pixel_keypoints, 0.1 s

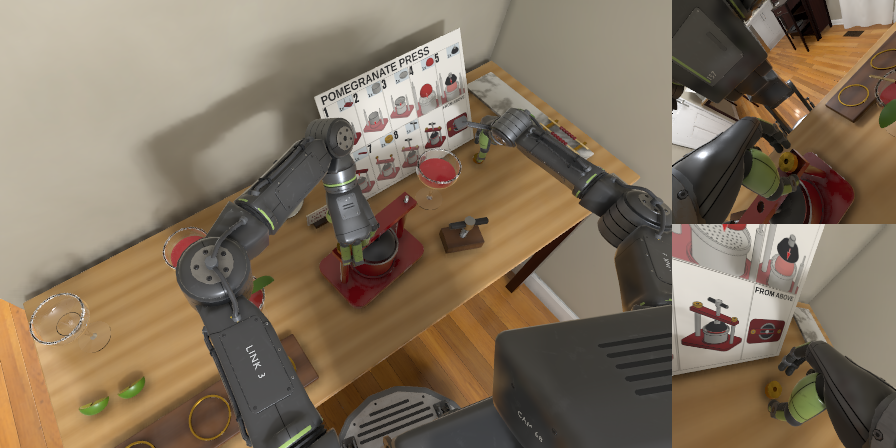R 382 -199 1101, 1 49 87, 21 -85 48, 46, tips 15 16 124, 23 77 125, 6 78 126, -10 40 66, -21 39 59. L 17 44 808, 3 50 87, -34 -81 47, 40, tips 15 -19 124, 24 -73 125, 7 -74 125, -10 -42 60, -22 -40 55. Base. Camera 915, -2 -50 -87

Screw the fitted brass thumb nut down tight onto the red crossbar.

R657338500642399502643375499t500500500i500500500m500501500r500500500l500500499 L507486499501516497514549502t500499500i500499500m500499500r500501504l500500502
